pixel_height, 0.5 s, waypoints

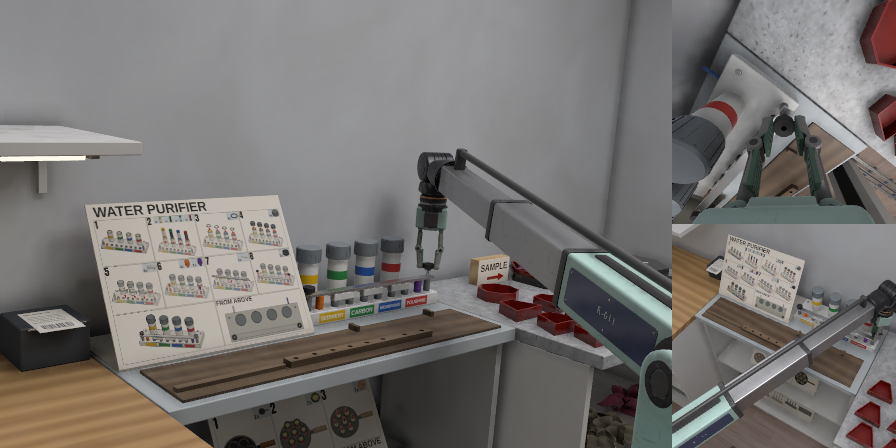R 244 396 1818, 0 100 0, 98 0 -17, 27. Base. Camera 495, 1 17 99, 100 -6 0

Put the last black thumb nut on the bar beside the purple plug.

R427264093500500500474 B500500500
